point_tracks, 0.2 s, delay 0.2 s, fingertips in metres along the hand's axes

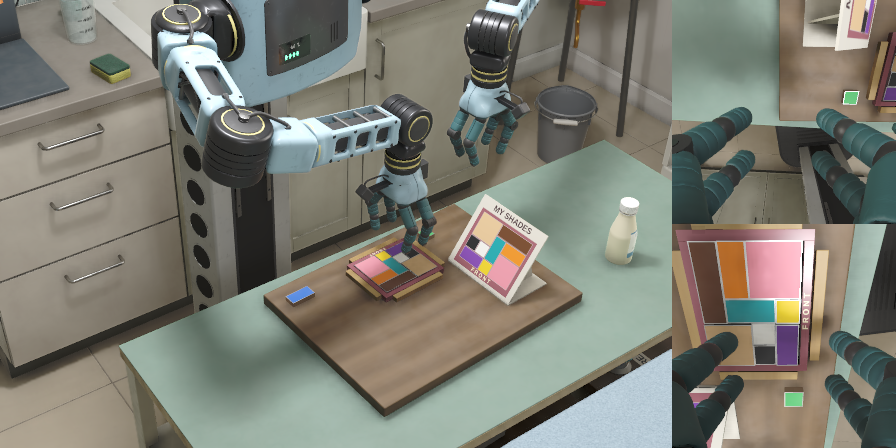R 108 11 1765, 0 80 61, -61 -48 63, 64, tips 19 -40 131, 19 40 131, -19 40 131, -19 -40 131. L 251 -132 1793, -1 80 60, -79 36 -49, 45, tips 18 31 131, 19 -31 131, -19 -31 131, -19 30 131. Base. Camera 1154, 0 -80 -61
0: (401.0, 171.6, 1.692)
1: (414.1, 241.6, 1.738)
2: (382.3, 217.7, 1.791)
3 thumb: (0.019, -0.040, 0.131)
4 index: (0.019, 0.040, 0.131)
5 middle: (-0.019, 0.040, 0.131)
6 ring: (-0.019, -0.040, 0.131)
10: (486.2, 86.6, 1.720)
11: (465.9, 153.2, 1.777)
12: (492.9, 141.0, 1.809)
13 thumb: (0.018, 0.031, 0.131)
14 index: (0.019, -0.031, 0.131)
15 middle: (-0.019, -0.031, 0.131)
16 ring: (-0.019, 0.030, 0.131)
base: (0.000, 0.000, 0.000)

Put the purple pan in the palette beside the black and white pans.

0: (396.4, 157.9, 1.639)
1: (410.0, 230.6, 1.685)
2: (377.2, 206.1, 1.738)
4 index: (0.019, 0.041, 0.131)
10: (486.1, 86.6, 1.720)
11: (465.8, 153.3, 1.777)
12: (492.9, 141.0, 1.809)
